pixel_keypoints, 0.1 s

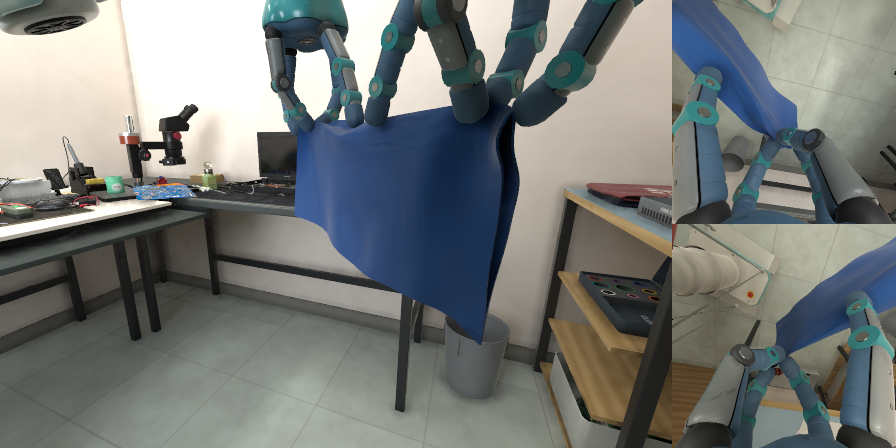R 73 -61 154, 0 96 27, 81 -15 57, 0, tips 0 -8 121, 76 0 122, 0 4 119, -22 0 123. L -29 -107 324, 0 97 24, -81 14 -58, 0, tips 0 -1 121, 76 0 122, 0 -14 121, -23 0 124. Base. Head 39 15. Camera 176, 0 -97 -26

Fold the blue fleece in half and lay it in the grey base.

R683055501633314500654319500t500519486i499500500m500477482r500500500 L469152504463346504479347504t500482485i500500500m500526482r501500500 B500497546
